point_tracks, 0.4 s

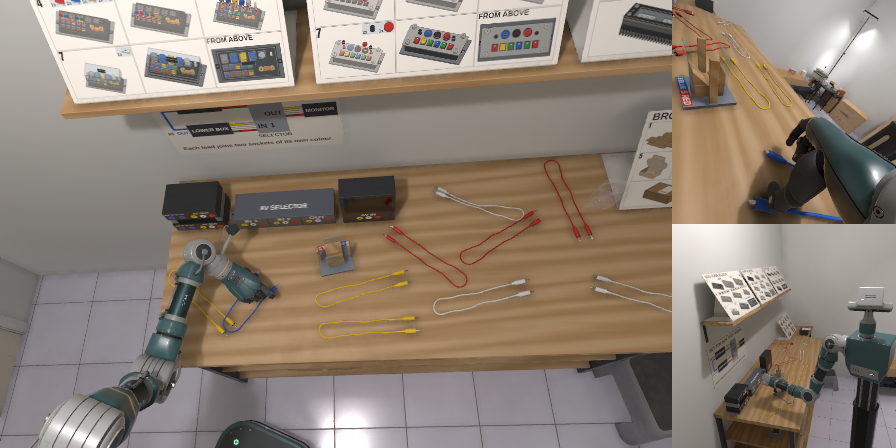R -206 182 1318, 35 32 88, 70 53 -48, 38, tips 16 9 119, 16 81 114, 6 43 74, -10 40 66, -21 39 60. Base. Camera 1276, -10 -41 -91
0: (241.2, 277.0, 1.213)
1: (257.2, 280.3, 1.332)
2: (269.9, 292.3, 1.304)
3: (0.016, 0.009, 0.119)
4: (0.016, 0.081, 0.114)
5: (0.006, 0.043, 0.074)
6: (-0.010, 0.040, 0.066)
7: (-0.021, 0.039, 0.060)
base: (0.000, 0.000, 0.000)

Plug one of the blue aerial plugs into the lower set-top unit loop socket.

0: (245.4, 280.6, 1.213)
1: (261.6, 284.1, 1.330)
2: (269.5, 291.5, 1.315)
3: (0.017, 0.027, 0.106)
4: (0.017, 0.068, 0.108)
